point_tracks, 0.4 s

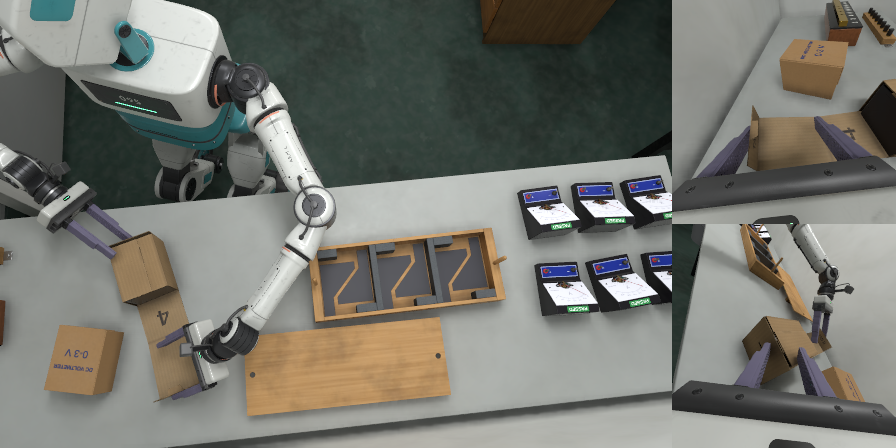R -522 50 1155, 73 65 22, -29 58 -76, 50. L -381 336 1115, -72 42 55, -37 -91 22, 111. Base. Camera 1227, 0 -25 -97
0: (74.4, 211.4, 1.129)
1: (126.1, 235.2, 1.182)
2: (107.5, 253.4, 1.129)
10: (199.7, 354.0, 1.049)
11: (162.1, 341.1, 1.129)
12: (178.6, 396.1, 1.101)
base: (0.000, 0.000, 0.000)

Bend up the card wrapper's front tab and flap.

0: (75.5, 212.5, 1.133)
1: (126.9, 236.0, 1.187)
2: (109.0, 254.3, 1.135)
10: (184.1, 340.1, 0.977)
11: (143.8, 325.0, 1.054)
12: (162.1, 383.0, 1.034)
